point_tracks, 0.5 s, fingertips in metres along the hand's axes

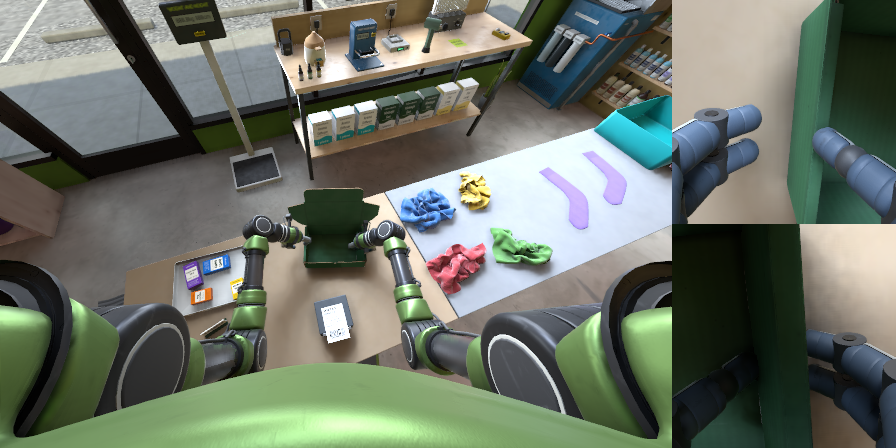R 109 103 987, -3 32 95, 100 -2 4, 23, tips 0 -22 145, 12 18 146, -12 18 145. L -151 79 930, 11 30 95, 99 -7 -9, 31, tips 0 26 146, 12 -22 147, -12 -23 147. Base. Head 0 60. Camera 1735, 0 -50 -87
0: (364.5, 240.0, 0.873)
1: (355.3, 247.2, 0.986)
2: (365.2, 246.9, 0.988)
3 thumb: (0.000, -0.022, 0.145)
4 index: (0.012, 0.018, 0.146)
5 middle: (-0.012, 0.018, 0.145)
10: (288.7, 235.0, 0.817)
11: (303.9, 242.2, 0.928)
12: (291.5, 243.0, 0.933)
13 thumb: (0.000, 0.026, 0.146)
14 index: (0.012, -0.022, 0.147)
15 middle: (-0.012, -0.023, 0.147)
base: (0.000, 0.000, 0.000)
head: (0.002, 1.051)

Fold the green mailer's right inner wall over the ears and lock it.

0: (364.9, 239.7, 0.875)
1: (357.5, 246.2, 0.989)
2: (364.1, 246.0, 0.990)
3 thumb: (0.000, -0.013, 0.143)
4 index: (0.012, 0.015, 0.145)
5 middle: (-0.012, 0.016, 0.146)
10: (289.2, 236.1, 0.822)
11: (302.1, 243.4, 0.934)
12: (293.2, 244.0, 0.937)
13 thumb: (0.000, 0.019, 0.145)
15 middle: (-0.012, -0.022, 0.147)
